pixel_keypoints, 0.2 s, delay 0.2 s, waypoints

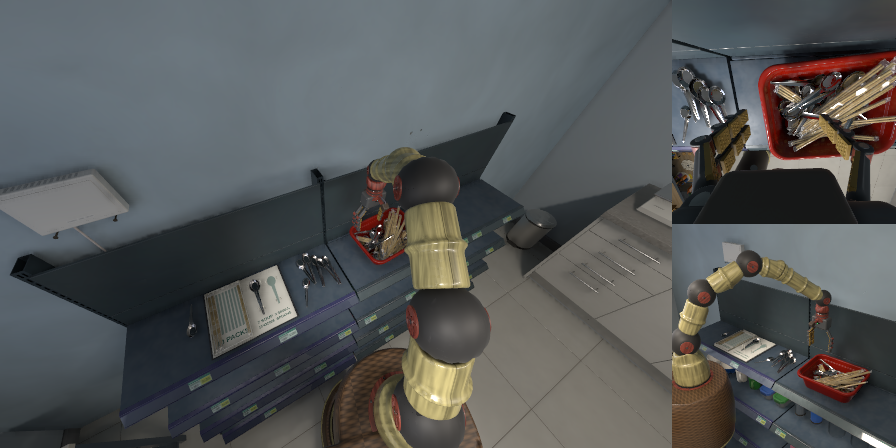R 146 -8 1016, -3 67 74, 88 -33 33, 110. Base. Camera 957, 0 -66 -75

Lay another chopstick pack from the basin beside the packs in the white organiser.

R559457539542492538564478534 B500499500
